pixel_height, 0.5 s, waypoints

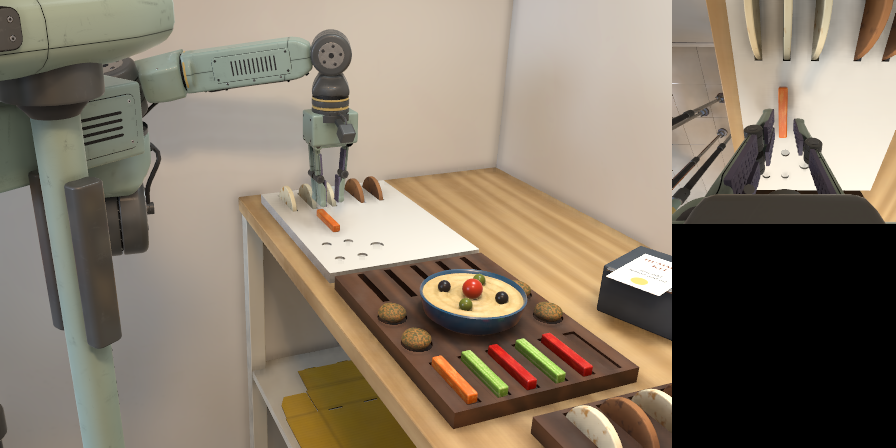R -5 439 1220, 0 100 0, 93 0 37, 24. Base. Camera 517, 1 38 93, 100 -2 0

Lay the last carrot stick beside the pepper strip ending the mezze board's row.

R327211042501500500500 B500500500
